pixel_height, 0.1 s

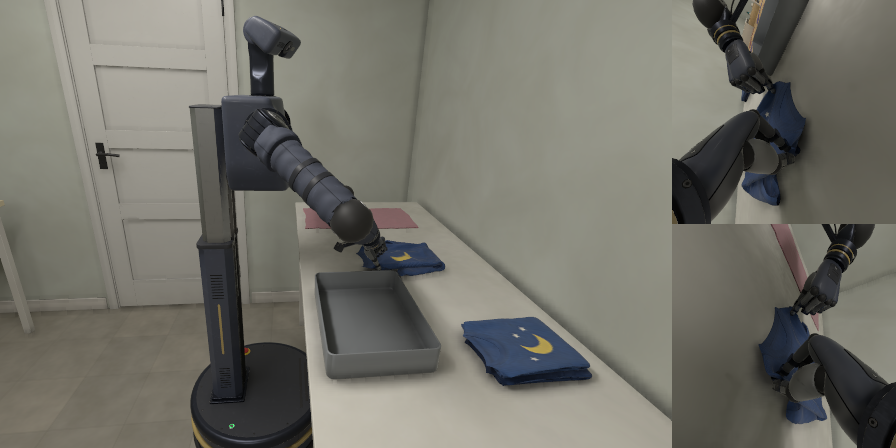R 170 564 1123, 42 90 10, -5 -9 99, 0, tips 15 34 126, 18 50 125, 6 45 63, -10 41 57, -22 42 51. L 143 564 1305, 43 90 1, -19 8 98, 0, tips 15 -38 126, 18 -52 126, 7 -44 63, -10 -41 57, -21 -40 52. Base. Camera 592, 1 35 94, 100 -4 0

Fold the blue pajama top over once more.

R371263030499500501500t502524492i503482492m500500500r499501499l500500500 L360242030500500501500t501480493i502519492m500499499r500499499l500499499 B500500500
